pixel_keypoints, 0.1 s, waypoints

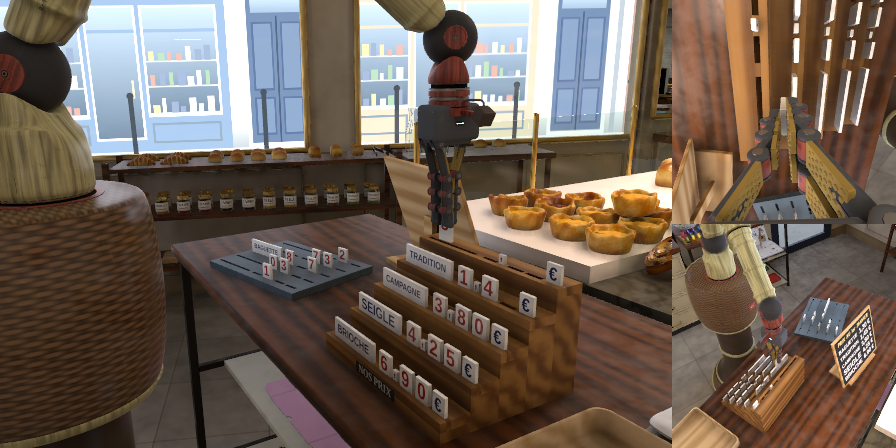R 183 -17 964, 3 96 26, -85 16 -50, 5. Base. Camera 473, -2 -97 -25

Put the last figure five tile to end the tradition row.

R650386391652505393643508395 B500500500
